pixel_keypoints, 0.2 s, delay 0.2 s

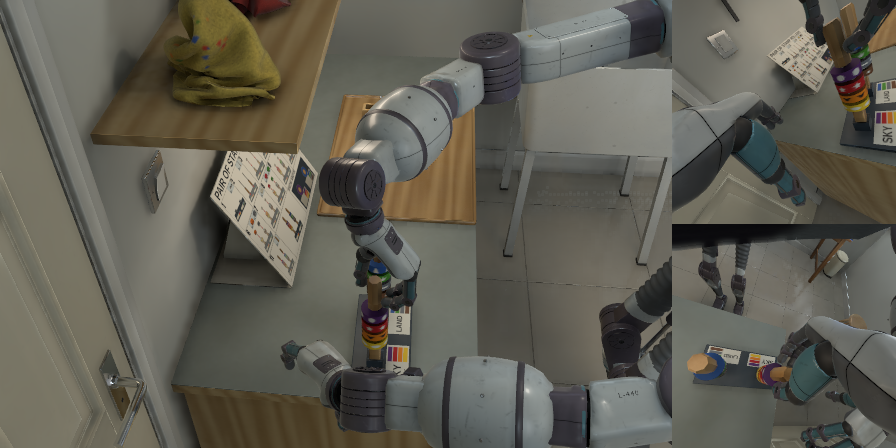R 75 116 1331, -27 61 74, 86 50 -10, 37, tips 22 29 153, 34 86 154, 9 87 155. L -28 293 1288, -11 58 80, 58 69 -42, 119, tips 22 14 152, 30 -130 154, 6 -130 154. Base. Camera 1225, -4 -74 -67

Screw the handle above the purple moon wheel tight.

R559513522525594487553589515t500500500i500501500m500499500 L490701500m500500500 B500500500
